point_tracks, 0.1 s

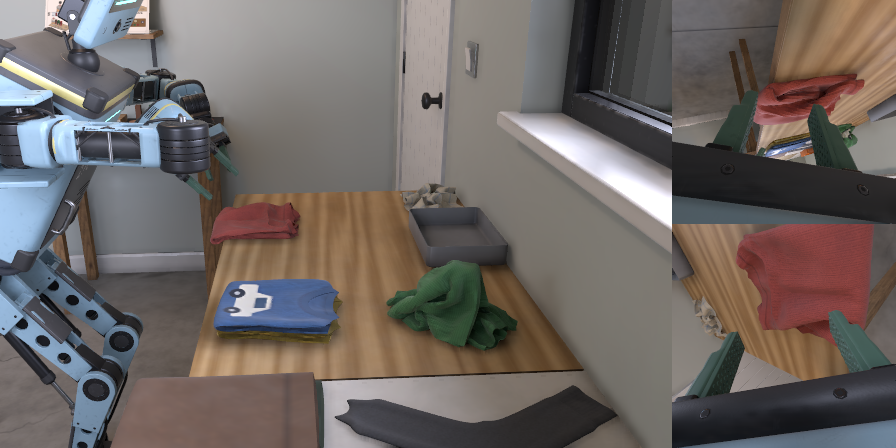R -281 -100 1588, 66 64 39, -74 64 22, 81. L -319 -143 1783, 37 90 -24, 91 -40 -10, 49. Base. Camera 602, 0 -93 -36
0: (182.6, 148.2, 1.541)
1: (234.3, 168.3, 1.577)
2: (205.2, 195.2, 1.599)
10: (204.2, 132.9, 1.813)
11: (229.6, 165.5, 1.780)
12: (207.2, 175.8, 1.787)
base: (0.000, 0.000, 0.000)

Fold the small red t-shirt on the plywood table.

0: (169.6, 155.2, 1.558)
1: (223.6, 169.9, 1.584)
2: (196.2, 201.4, 1.610)
10: (204.2, 133.0, 1.813)
11: (229.6, 165.6, 1.780)
12: (207.2, 176.0, 1.787)
